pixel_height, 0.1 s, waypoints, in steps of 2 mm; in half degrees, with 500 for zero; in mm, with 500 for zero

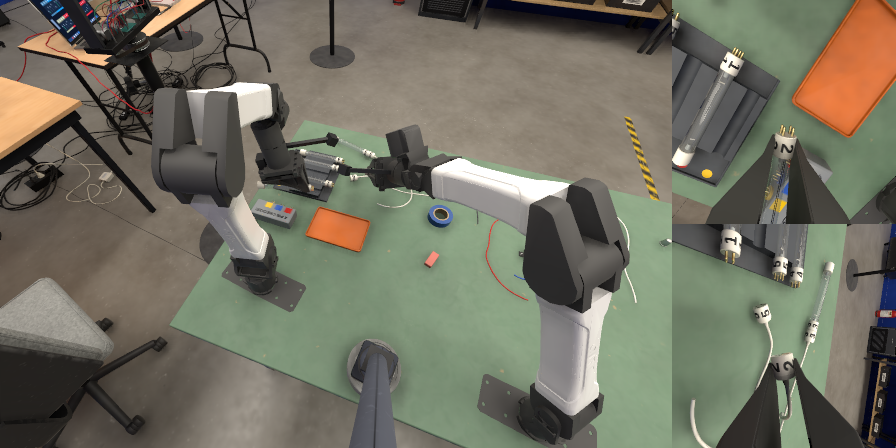R 91 549 532, -12 67 73, -8 -74 67, 18. L -75 555 486, 16 98 -8, 4 -9 -100, 17. Camera 1433, 0 83 55, 100 0 0

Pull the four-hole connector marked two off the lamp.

R363184428467482517490 L318183429506531488490
